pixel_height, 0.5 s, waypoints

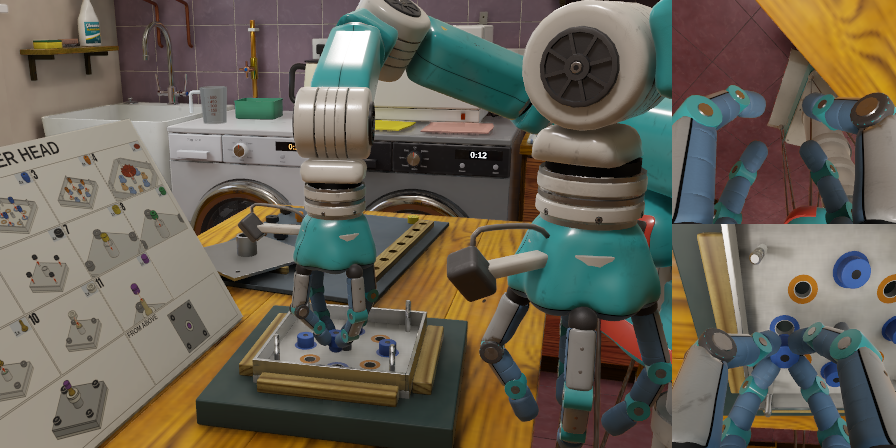R -4 304 673, -1 100 0, 85 1 52, 13, tips 0 -12 122, 13 0 122, 0 14 122, -13 0 122. L 146 237 404, -1 100 0, -96 -1 27, 38, tips 0 25 123, 25 0 123, 0 -26 123, -25 0 123. Base. Camera 383, 0 27 96, 100 1 0

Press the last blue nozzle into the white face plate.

R335358049501501500487t500514491i480500487m500478486r520500488 L569407146500500500499t500500500i501500500m500500500r499500500 B500500500
